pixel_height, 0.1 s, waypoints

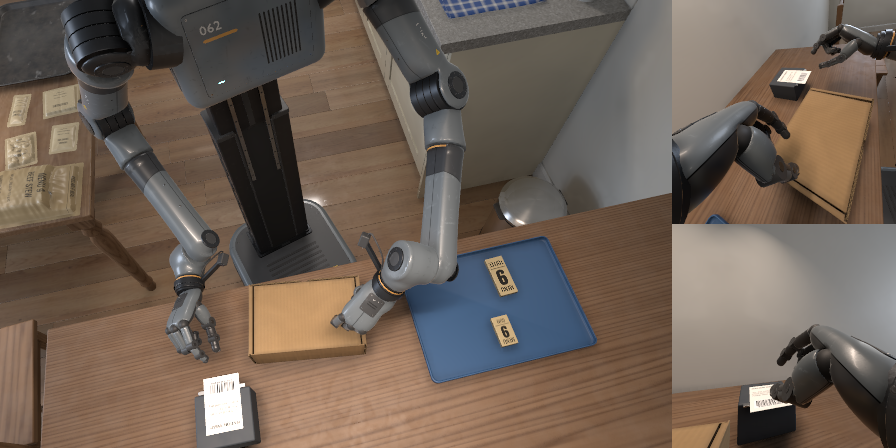R -296 1004 243, 47 46 -75, -38 -66 -65, 17, tips 16 23 124, 26 69 125, 6 44 75, -13 40 67. L -2 986 324, -21 94 27, 56 -11 82, 24, tips 17 -19 123, 26 -75 124, 6 -43 75, -13 -40 66. Base. Camera 1147, -2 88 47, 100 3 0

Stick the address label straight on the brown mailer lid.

R212357106500500500498t501501500i500499500m500500499r500500499 L347308161500500500501t500500500i500500500m500500500r500500499 B500500500
